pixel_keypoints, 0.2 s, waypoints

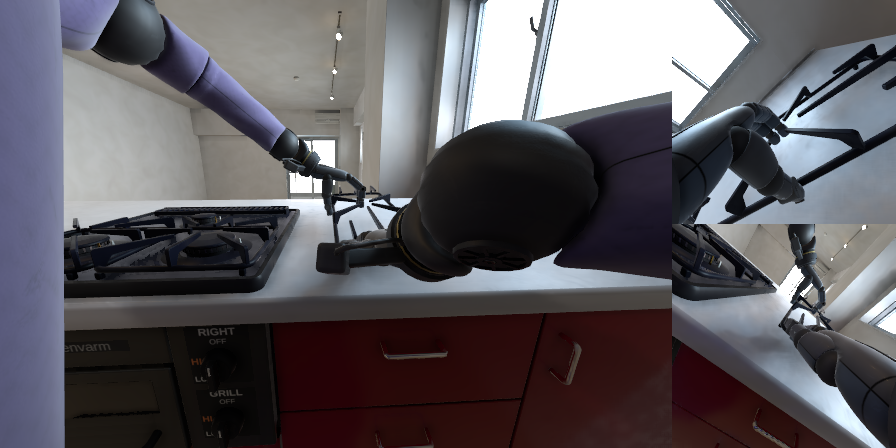R 47 86 287, -7 86 51, -4 -51 86, 14, tips 52 88 63, 26 118 96, 7 118 96. L 23 -44 549, 28 92 28, -95 30 -4, 61, tips 10 0 106, 26 -77 107, 7 -77 107. Camera 153, 0 -97 -25

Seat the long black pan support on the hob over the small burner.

R553455505537605484530563526t499500500i500515485m500515485 L490390464491471471517460470t509460495i500527494m500514499
